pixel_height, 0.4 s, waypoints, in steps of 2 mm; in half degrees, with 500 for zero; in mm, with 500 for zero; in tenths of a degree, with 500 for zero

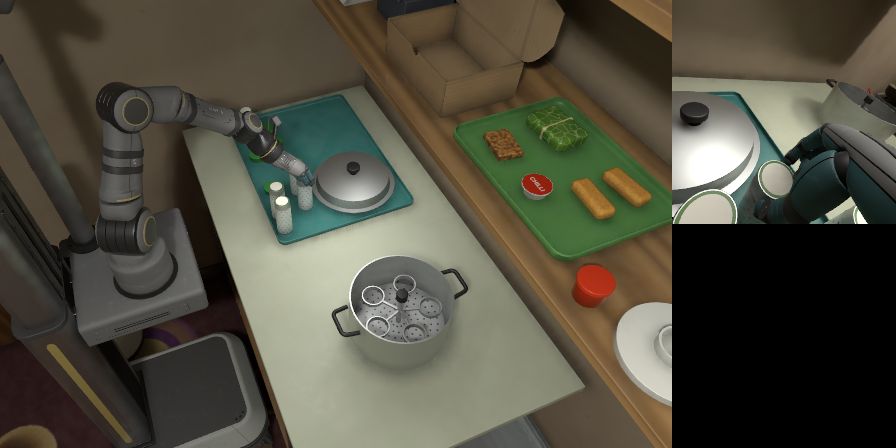R -91 1038 1042, 21 94 27, 79 0 -62, 24, tips 13 13 105, 12 63 105, 6 36 62. Base. Camera 1952, 0 76 65, 100 1 0

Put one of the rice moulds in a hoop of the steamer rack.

R303175463500500500483t501518497i502483496m500500495 B500500500
